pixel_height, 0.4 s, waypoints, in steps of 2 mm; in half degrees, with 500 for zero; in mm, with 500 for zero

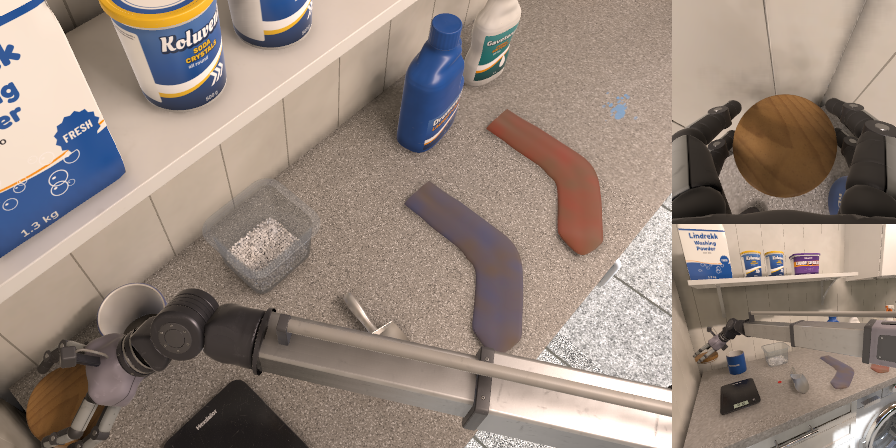R -374 854 239, -79 56 -25, -30 0 95, 89, tips 18 -53 147, 18 52 146, -18 61 145, -18 -61 145. Camera 1946, 1 85 53, 100 -1 0

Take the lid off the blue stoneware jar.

R081419502500500500501t500499500i500500500m500451496r500549496
